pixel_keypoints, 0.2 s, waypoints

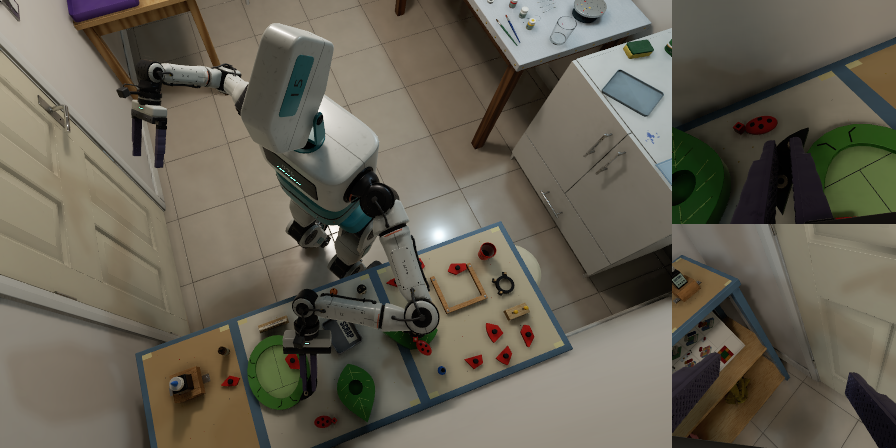R -590 -207 1301, -18 93 33, -75 -35 56, 128. L -75 457 1177, 2 96 29, -100 1 3, 13. Base. Camera 1339, -3 -38 -92

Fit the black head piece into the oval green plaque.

R313343500 L468692494453740499459745497 B500500500
